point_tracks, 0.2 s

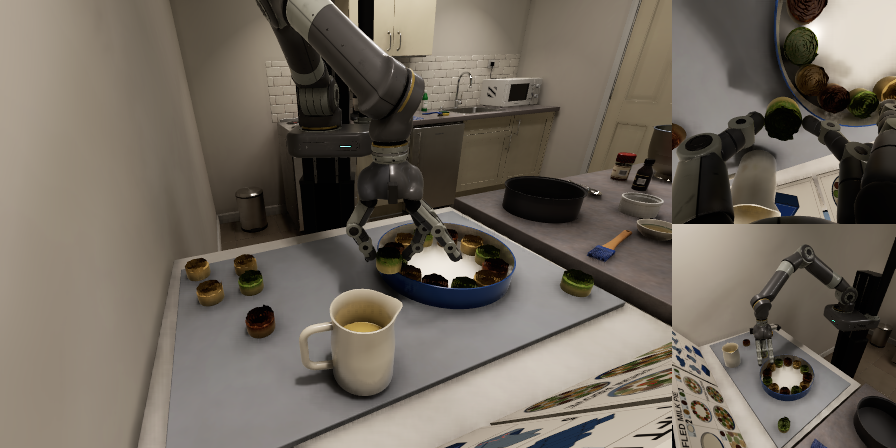R 102 50 606, 7 90 43, 100 -3 -9, 47, tips 0 -37 176, 30 114 166, 0 33 178, -30 114 166. Base. Camera 435, -4 -90 -43
0: (388.6, 189.5, 0.555)
1: (370.9, 249.4, 0.609)
2: (406.3, 248.5, 0.603)
3: (0.000, -0.037, 0.176)
4: (0.030, 0.114, 0.166)
5: (0.000, 0.033, 0.178)
6: (-0.030, 0.114, 0.166)
base: (0.000, 0.000, 0.000)

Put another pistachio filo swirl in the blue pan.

0: (401.5, 181.8, 0.588)
1: (387.5, 239.1, 0.641)
2: (413.5, 237.7, 0.638)
3: (0.000, -0.034, 0.175)
5: (0.000, 0.029, 0.177)
6: (-0.030, 0.114, 0.165)
